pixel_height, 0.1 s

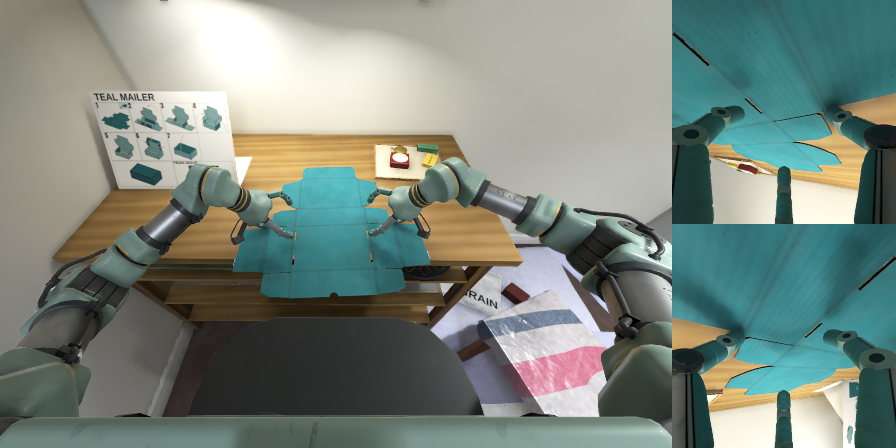R 130 529 466, -45 84 30, -89 -43 -12, 99, tips 0 -57 146, 50 29 147, -50 29 147. L -160 528 454, 42 85 33, -90 43 3, 100, tips 0 58 146, 50 -29 147, -50 -29 147. Base. Head 0 50. Camera 568, 0 77 64, 100 0 0

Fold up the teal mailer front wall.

R382222039498507500502t500498500i500500500m500500500 L281221039499506500501t500502500i500500500m500500500 B500500500
